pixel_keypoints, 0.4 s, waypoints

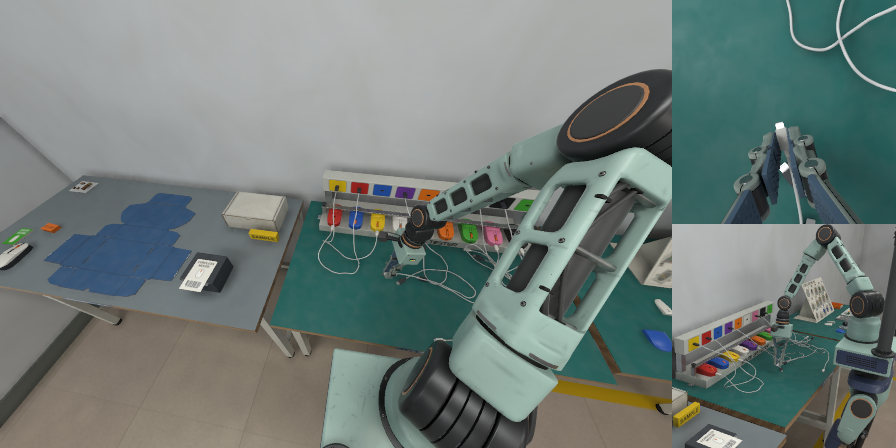R 185 165 777, -18 65 74, -8 -76 65, 11. Base. Camera 770, 0 -65 -76

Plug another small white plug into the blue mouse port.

R550527520537557533539550522 B500500500
